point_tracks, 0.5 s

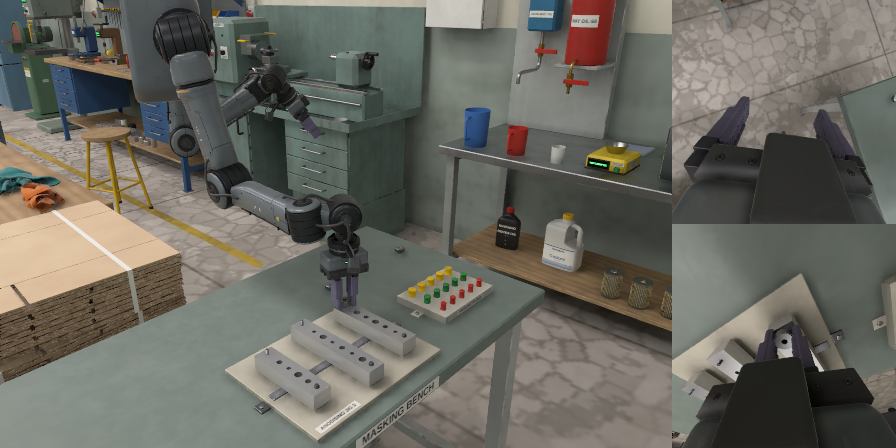R 19 170 1245, 2 92 39, 92 -17 36, 24. L -79 -314 1870, 56 69 46, 28 37 -89, 94. Base. Camera 1526, -2 -92 -39
0: (342.9, 250.9, 1.198)
1: (334.6, 301.9, 1.237)
2: (352.6, 297.5, 1.253)
10: (289.8, 100.4, 1.814)
11: (315.5, 132.8, 1.820)
12: (307.3, 125.1, 1.921)
base: (0.000, 0.000, 0.000)

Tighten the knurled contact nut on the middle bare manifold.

0: (342.5, 250.9, 1.199)
1: (339.9, 298.2, 1.251)
2: (346.6, 301.2, 1.239)
10: (289.8, 100.4, 1.814)
11: (315.4, 132.8, 1.820)
12: (307.3, 125.1, 1.921)
